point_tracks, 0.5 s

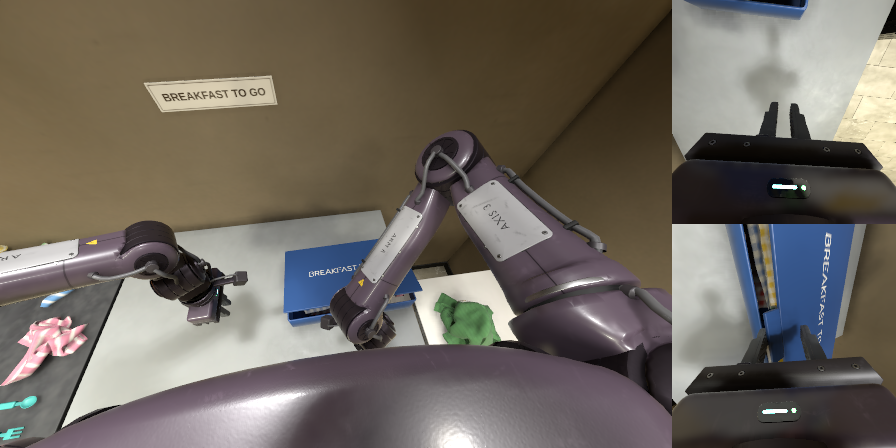R 53 219 640, -9 7 99, -14 -99 6, 46. L -284 215 577, 0 58 81, 16 80 -57, 17. Base. Head -8 54. Camera 809, 0 -59 -81
0: (362.8, 314.2, 0.521)
1: (355.4, 311.9, 0.638)
2: (352.0, 288.4, 0.642)
10: (201.6, 291.2, 0.480)
11: (223.0, 314.3, 0.567)
12: (224.7, 299.8, 0.588)
base: (0.000, 0.000, 0.000)
head: (-0.140, 0.943)

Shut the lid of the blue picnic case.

0: (362.5, 316.4, 0.527)
1: (355.3, 313.4, 0.644)
2: (351.9, 290.2, 0.647)
10: (201.7, 291.2, 0.480)
11: (223.1, 314.3, 0.567)
12: (224.8, 299.8, 0.588)
head: (-0.139, 0.941)
